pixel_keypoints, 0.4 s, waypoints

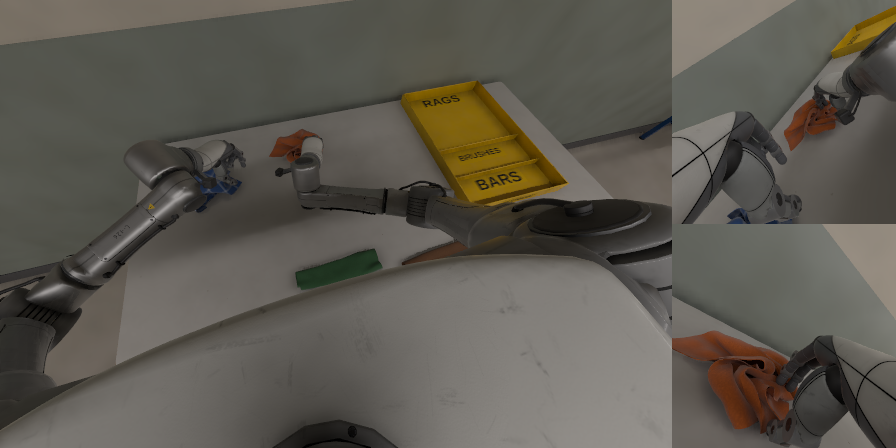R -87 -249 823, 1 0 100, 10 -100 0, 44, tips 14 21 134, 25 80 135, 7 80 135, -11 43 72. L -286 -151 656, 8 29 95, -28 93 -26, 27, tips 14 -21 134, 16 -81 136, 7 -47 80, -11 -44 71. Base. Camera 1461, 0 -44 -90

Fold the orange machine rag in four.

R472378505476410505477380504t500500500i500500500m500500500r500500500 L378384500398434498406410502t500501500i500500500m500500500r500501500 B500500500
